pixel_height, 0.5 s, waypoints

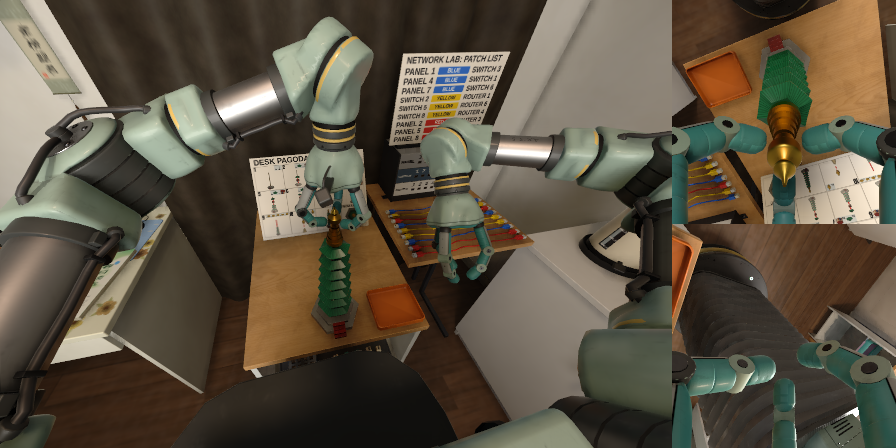R 235 352 264, 13 80 -58, 17 -59 -79, 22, tips 0 -16 133, 18 10 147, -18 11 146. L -3 274 321, 0 100 0, -93 0 -37, 30, tips 0 23 132, 20 -11 132, -20 -12 132. Base. Camera 613, 0 66 75, 100 0 0

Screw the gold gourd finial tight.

R458271261500500500499t500500500i500500501m500499500 L333221338500495500488t500495500i496502500m509505500 B500500500
